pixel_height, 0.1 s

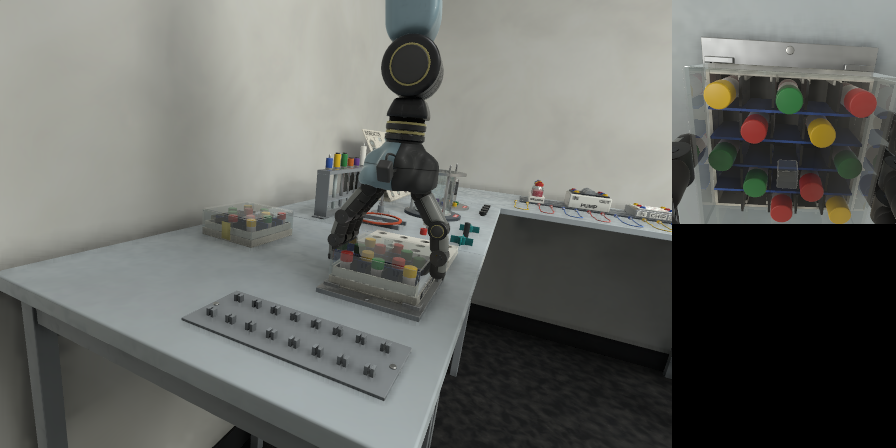R 102 178 570, 0 100 0, -90 0 44, 137, tips 0 -79 178, 30 81 179, 0 82 180, -30 81 180. Camera 235, 2 23 97, 100 -9 0

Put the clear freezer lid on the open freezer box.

R388254055500500500502t500499501i500501501m500501501r500501501
